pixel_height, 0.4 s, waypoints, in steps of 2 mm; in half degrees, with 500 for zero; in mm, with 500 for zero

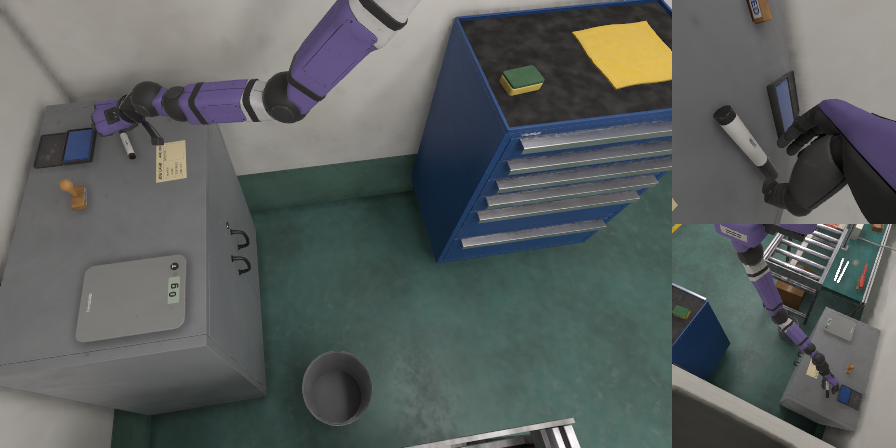R -566 823 744, -26 78 56, -93 -6 -36, 40, tips 15 20 122, 21 75 123, 4 75 123, -12 76 120, -28 78 107. Camera 1762, 0 87 49, 100 0 0

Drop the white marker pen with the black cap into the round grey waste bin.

R122136460500500500499t500500500i500500500m500500499r500500500
